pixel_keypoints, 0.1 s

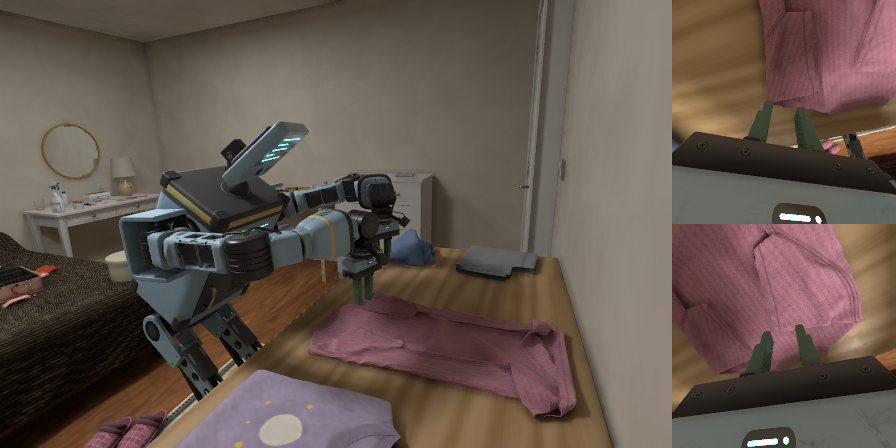R 76 201 1015, 5 97 24, -69 20 -69, 32. L 148 111 1189, 5 97 24, -82 17 -54, 32. Base. Camera 1333, -4 -97 -24

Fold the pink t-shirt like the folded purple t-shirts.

R525549504532606504520616504 L544496500
